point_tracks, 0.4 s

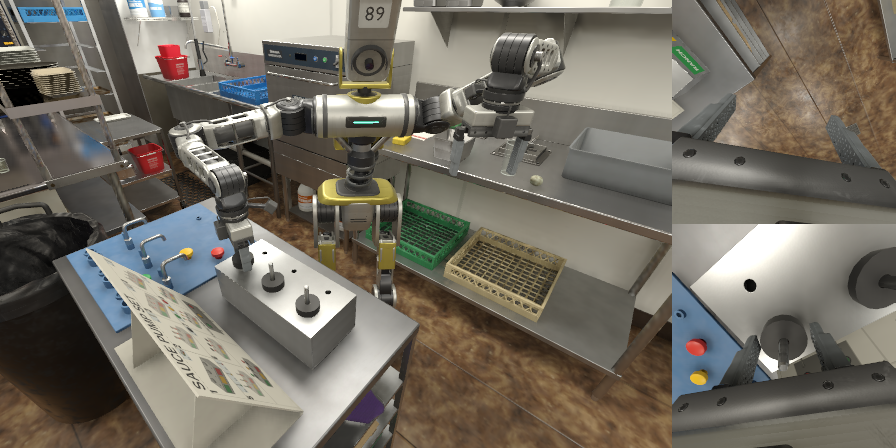R -229 83 798, 0 83 55, 50 48 -72, 61. L 301 -114 666, 0 83 55, 100 -2 4, 110. Base. Camera 646, 0 -83 -55
0: (233.3, 215.5, 0.731)
1: (237.1, 248.0, 0.827)
2: (246.7, 266.4, 0.769)
10: (498.5, 107.1, 0.600)
11: (513.1, 167.0, 0.669)
12: (450.7, 168.0, 0.663)
base: (0.000, 0.000, 0.000)

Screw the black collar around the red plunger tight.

0: (233.3, 215.5, 0.731)
1: (226.4, 254.9, 0.804)
2: (257.3, 258.9, 0.791)
10: (498.5, 107.1, 0.600)
11: (513.1, 167.0, 0.669)
12: (450.7, 168.1, 0.663)
